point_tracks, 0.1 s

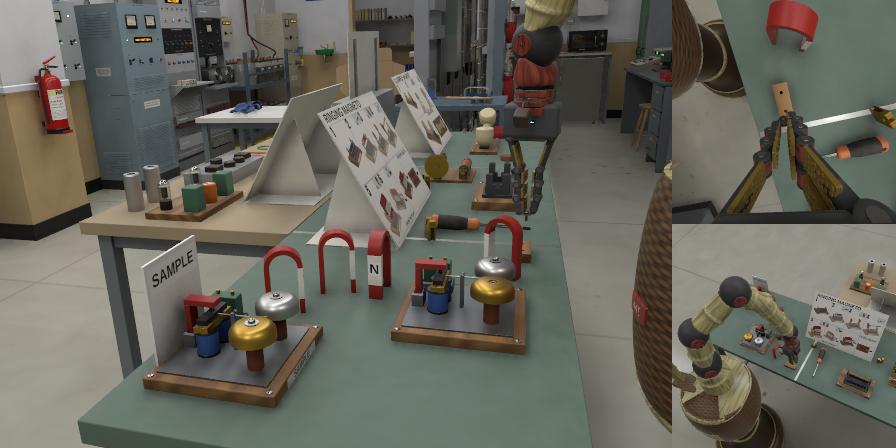R 349 -39 1065, 5 95 31, -89 -10 45, 8. Base. Camera 400, -5 -95 -31
0: (530.6, 136.1, 1.027)
1: (534.8, 202.4, 1.058)
2: (518.9, 201.1, 1.071)
base: (0.000, 0.000, 0.000)

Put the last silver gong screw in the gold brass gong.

0: (531.2, 118.2, 1.010)
1: (535.0, 185.4, 1.046)
2: (519.4, 185.9, 1.048)
